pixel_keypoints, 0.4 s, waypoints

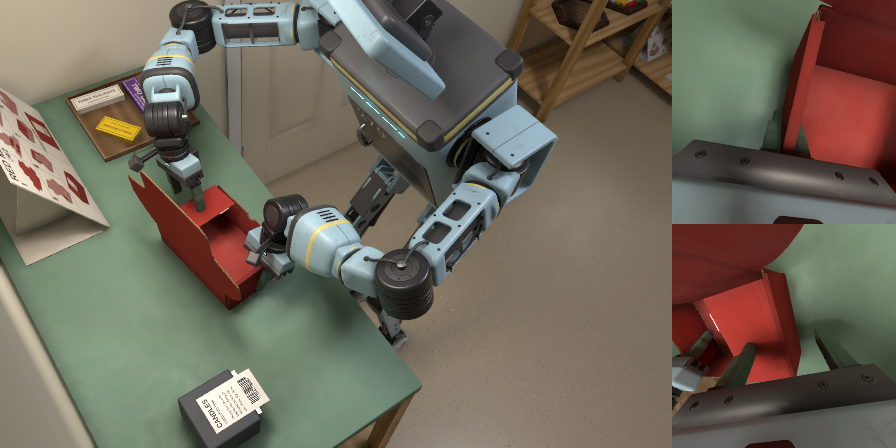R -329 -60 1496, 8 73 68, -69 -45 56, 82. L -170 128 1473, -34 72 60, -70 -62 35, 9. Base. Camera 2128, 11 -57 -81

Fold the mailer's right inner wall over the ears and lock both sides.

R340397504365475505341447502 L436529504419582502424591504 B500500500
